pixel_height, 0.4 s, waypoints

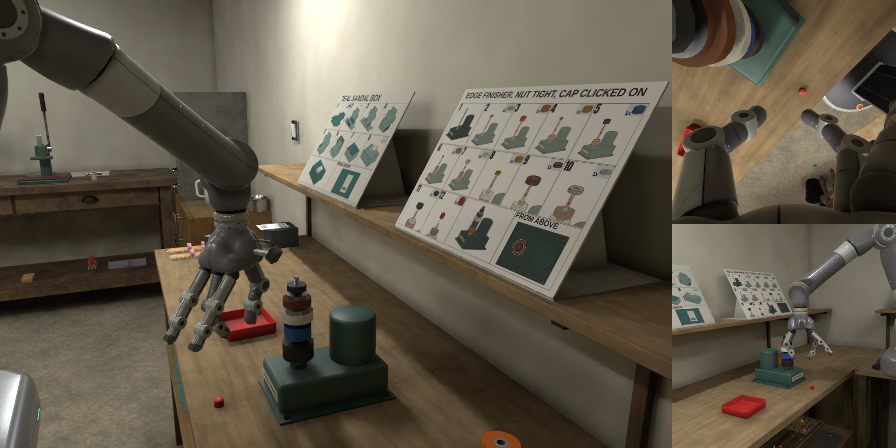R -182 387 887, 1 100 0, -55 1 -84, 44, tips 0 -35 176, 30 124 157, 0 33 178, -30 124 158. Camera 543, 0 23 97, 100 0 0

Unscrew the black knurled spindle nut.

R264272237499516500499t500500500i500501499m500500500r500500500
